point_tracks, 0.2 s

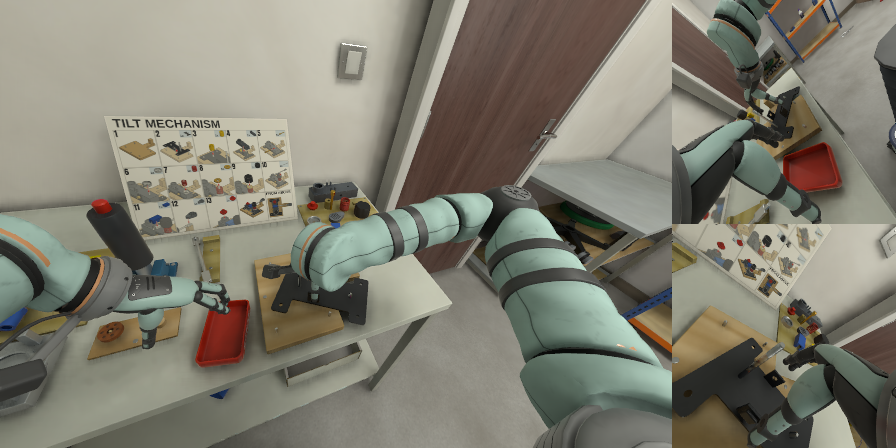R -38 112 480, -12 76 64, 9 -63 77, 81, tips 12 -10 103, 20 89 104, 6 89 105. L -219 149 335, -12 76 64, -80 31 -51, 81, tips 13 10 103, 18 -89 104, 3 -90 105. Base. Head -25 25. Camera 464, 12 -76 -64
0: (322.0, 234.5, 0.404)
1: (313.5, 296.1, 0.441)
2: (320.6, 257.8, 0.519)
3: (0.012, -0.010, 0.103)
4: (0.020, 0.089, 0.104)
5: (0.006, 0.089, 0.105)
10: (157.3, 272.7, 0.258)
11: (146.9, 341.8, 0.309)
12: (223.9, 305.7, 0.361)
13: (0.013, 0.010, 0.103)
14: (0.018, -0.089, 0.104)
15: (0.003, -0.090, 0.105)
base: (0.000, 0.000, 0.000)
head: (-0.444, 0.444)

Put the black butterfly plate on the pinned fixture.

0: (321.6, 240.2, 0.414)
1: (314.0, 296.7, 0.457)
2: (319.9, 264.2, 0.524)
3: (0.012, 0.001, 0.104)
4: (0.020, 0.077, 0.105)
5: (0.006, 0.077, 0.105)
10: (157.3, 272.6, 0.258)
11: (146.9, 341.8, 0.309)
12: (223.9, 305.7, 0.361)
